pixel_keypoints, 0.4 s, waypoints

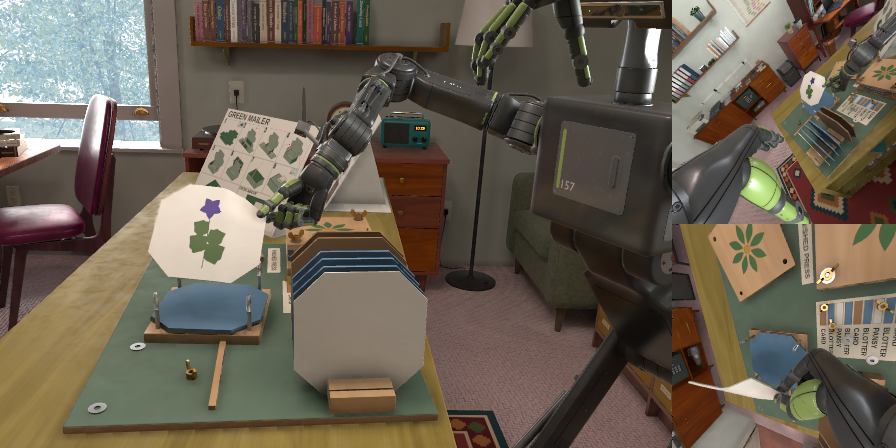R -128 -14 1078, -70 37 -62, -7 82 57, 0, tips 15 41 124, 17 52 126, 6 45 63, -10 43 56, -22 42 51. L 231 -176 723, -2 95 30, 99 6 -13, 96, tips 15 12 123, 21 -106 124, 4 -106 125, -13 -107 122, -28 -104 102. Base. Camera 508, 2 -95 -31

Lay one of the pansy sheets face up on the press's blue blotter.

R475464502426493503427507502t506523490i505476488m500500500r500499500l501499500 L706126499 B499499500
